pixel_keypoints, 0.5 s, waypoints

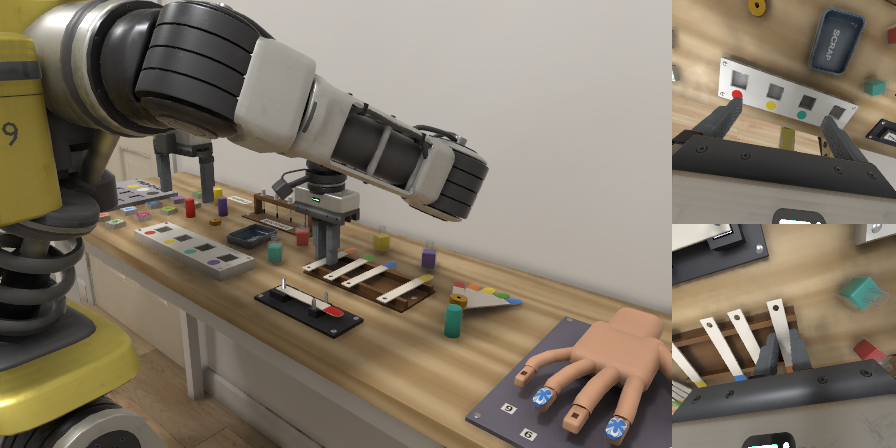R -17 55 903, -1 95 32, -73 -23 64, 17. L -280 -63 965, -1 94 33, 81 20 -56, 110. Base. Camera 377, 1 -94 -33

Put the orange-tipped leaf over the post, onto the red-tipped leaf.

R485431437487542436483532444 L345353500
